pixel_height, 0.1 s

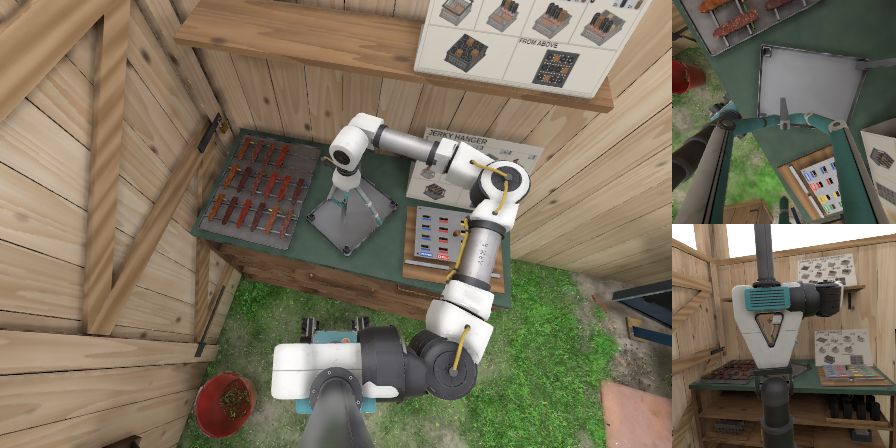R 29 865 471, 0 100 0, 92 0 39, 96, tips 0 -12 200, 12 7 201, -119 69 177. Base. Camera 1085, 0 91 41, 100 0 0

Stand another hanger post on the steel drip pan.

R329196216501508501485t500506498i494492497m500500500 B500500500
